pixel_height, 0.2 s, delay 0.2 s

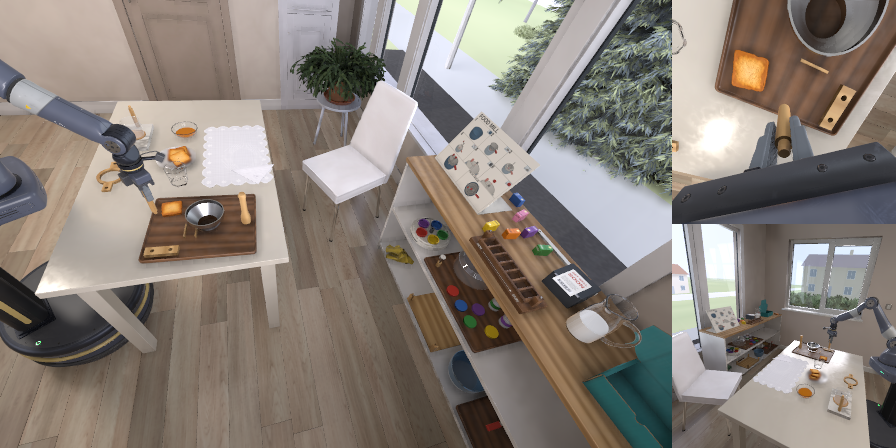R -572 772 754, 1 100 0, 77 -1 -64, 18. Base. Camera 942, 8 74 66, 99 -11 0

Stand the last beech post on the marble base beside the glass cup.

R139175180500500500491 B500500500
